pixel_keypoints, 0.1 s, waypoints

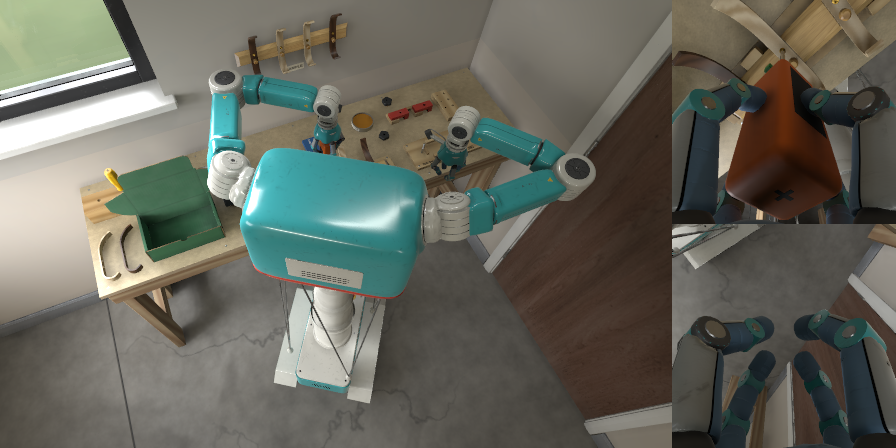R 333 -160 1368, -1 48 88, 100 -8 5, 24, tips 0 -18 123, 19 0 123, 0 19 123, -18 0 124. L -27 -240 1458, -1 49 87, 92 -34 20, 34, tips 0 23 122, 24 0 122, 0 -25 122, -24 0 122. Base. Camera 1363, 1 -48 -88

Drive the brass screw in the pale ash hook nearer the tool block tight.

R618382500602420500613419500t500500500i500500500m500500500r500500500 L491352505497387503485393505t500465474i455500460m500546459r546500459 B500500500
